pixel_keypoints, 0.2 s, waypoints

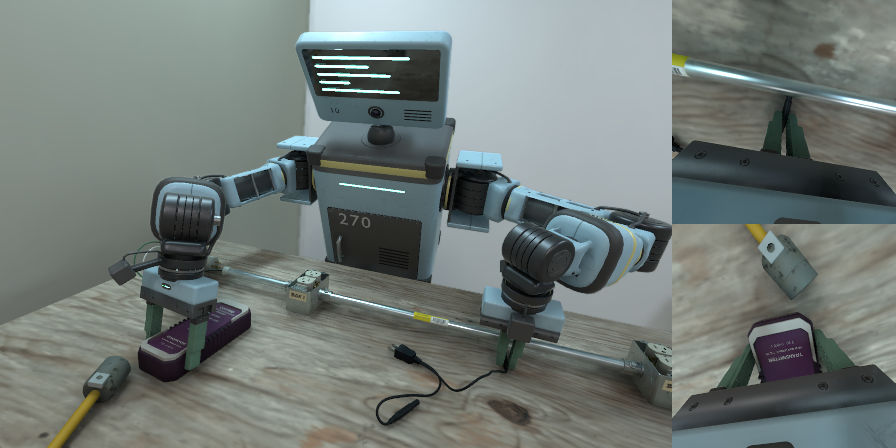R -253 195 553, -16 98 10, -89 -19 41, 78. L 290 229 608, -1 90 43, 93 17 -33, 8. Base. Camera 379, 7 -96 -27

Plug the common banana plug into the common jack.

R345574499356700503317673496 L687613459677705464663699460 B500500500
